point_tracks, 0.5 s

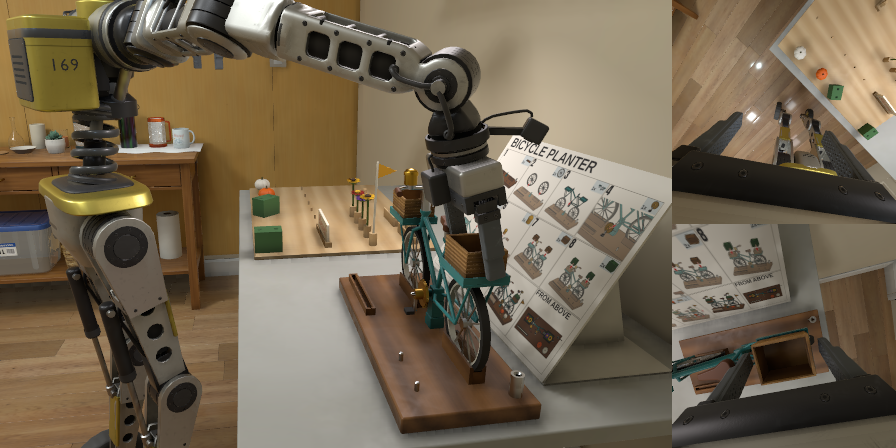R 169 34 639, 24 91 35, 17 31 -93, 91. L -341 -425 1406, -1 95 30, 65 24 -73, 110. Base. Camera 404, 1 -95 -30
0: (459.3, 156.9, 0.598)
1: (456.9, 235.8, 0.691)
2: (495.6, 269.2, 0.588)
10: (204.0, 15.0, 1.370)
11: (218.8, 63.8, 1.359)
12: (195.8, 63.0, 1.453)
base: (0.000, 0.000, 0.000)

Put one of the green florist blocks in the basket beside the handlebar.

0: (456.8, 143.2, 0.592)
1: (454.7, 224.6, 0.686)
2: (493.2, 256.3, 0.582)
10: (204.1, 15.0, 1.370)
11: (218.9, 63.7, 1.359)
12: (195.8, 62.9, 1.453)
